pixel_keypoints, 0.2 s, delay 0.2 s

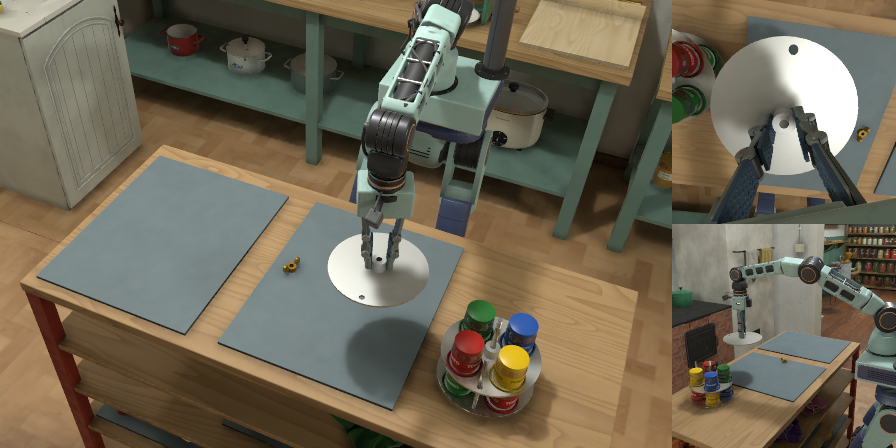R 80 61 1349, -2 73 68, -100 -3 0, 25. Base. Camera 1999, 3 -73 -68

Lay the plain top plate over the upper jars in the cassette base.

R546474500550547500534547500 B500523500
